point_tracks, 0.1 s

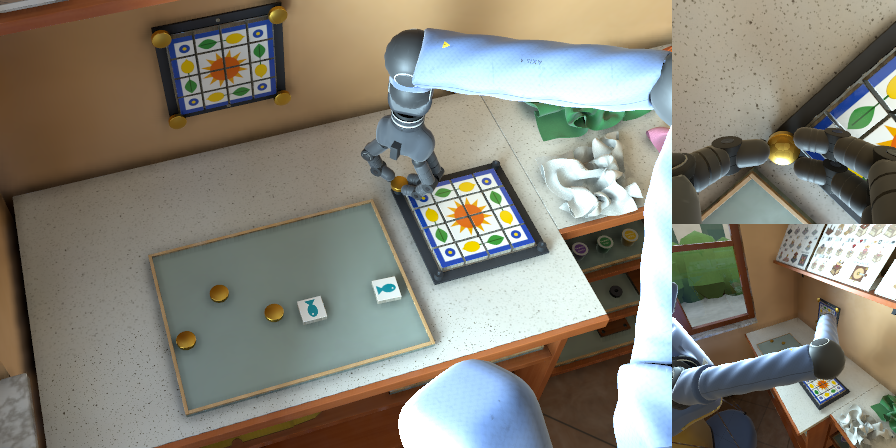R 124 -80 1693, -1 58 81, 88 40 -27, 22, tips 0 -25 160, 15 18 161, -15 20 161. Base. Camera 1358, 1 -59 -81
0: (403.9, 140.9, 1.596)
1: (389.6, 177.7, 1.699)
2: (408.8, 185.9, 1.687)
3: (0.000, -0.025, 0.160)
4: (0.015, 0.018, 0.161)
5: (-0.015, 0.020, 0.161)
base: (0.000, 0.000, 0.000)

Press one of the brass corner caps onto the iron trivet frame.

0: (403.9, 142.4, 1.599)
1: (392.9, 180.4, 1.700)
2: (405.4, 185.8, 1.692)
3: (0.000, -0.016, 0.155)
4: (0.015, 0.011, 0.157)
5: (-0.015, 0.011, 0.157)
